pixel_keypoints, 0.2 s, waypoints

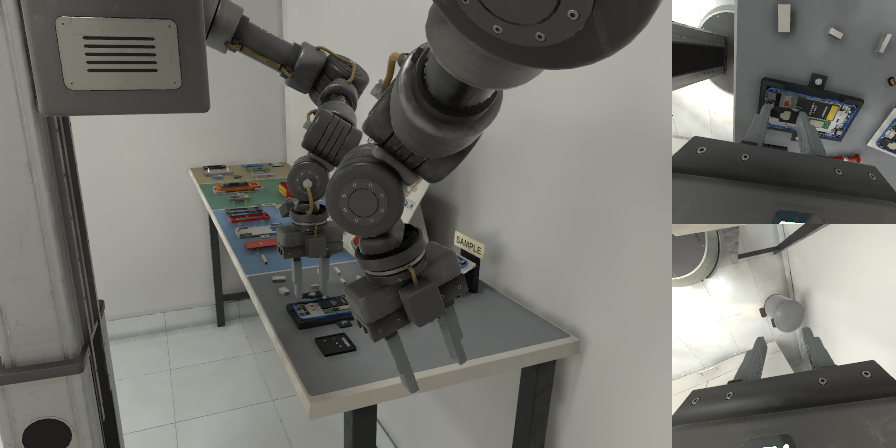R 103 150 531, 35 88 32, 87 -43 23, 50. L -46 120 919, 0 96 29, 94 -10 33, 37. Base. Camera 430, 0 -96 -29

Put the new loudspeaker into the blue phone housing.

R560564501 L474519474488610475461616476 B500500500
